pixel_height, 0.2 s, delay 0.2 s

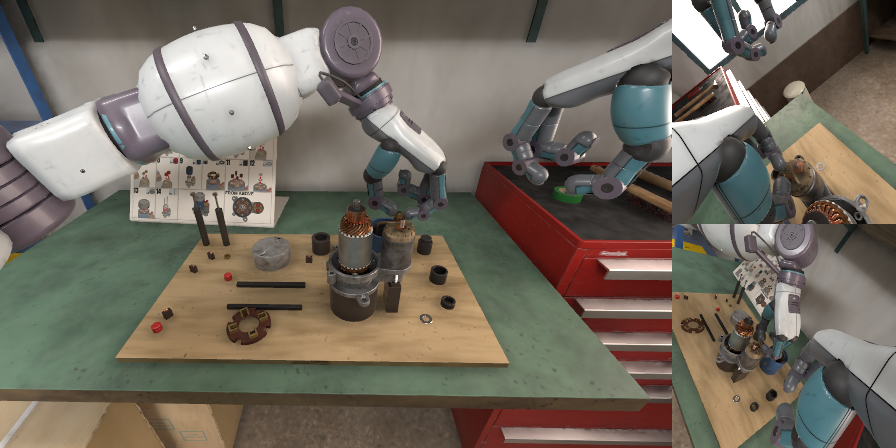R 248 139 308, 0 100 0, -52 0 86, 7, tips 24 39 134, 26 78 136, 9 54 93. L 104 238 418, -8 100 0, -98 -8 18, 1, tips 23 -42 133, 27 -72 135, 9 -55 81. Base. Camera 436, 0 52 86, 100 0 0

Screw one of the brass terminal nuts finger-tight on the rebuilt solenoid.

R554187297500500500500t500500500i500500500m500500500 L397215198507420498503t500502500i499497500m500501503 B500500500
